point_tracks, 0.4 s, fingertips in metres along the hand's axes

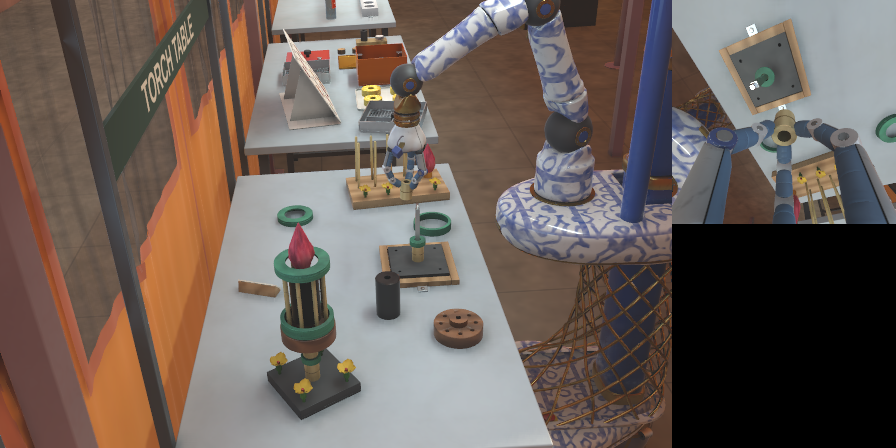R 171 -104 1755, 5 87 49, -66 -34 67, 22, tips 0 -20 147, 17 11 146, -15 9 146. Base. Camera 985, -6 -87 -49
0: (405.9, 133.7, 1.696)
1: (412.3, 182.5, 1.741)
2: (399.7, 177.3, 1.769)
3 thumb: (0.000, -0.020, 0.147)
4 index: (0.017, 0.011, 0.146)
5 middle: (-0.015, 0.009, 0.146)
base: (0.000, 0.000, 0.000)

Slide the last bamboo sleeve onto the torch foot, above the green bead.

0: (416.1, 133.2, 1.637)
1: (420.1, 182.8, 1.687)
2: (411.7, 179.2, 1.705)
3 thumb: (0.000, -0.010, 0.143)
4 index: (0.012, 0.004, 0.143)
5 middle: (-0.009, 0.002, 0.142)
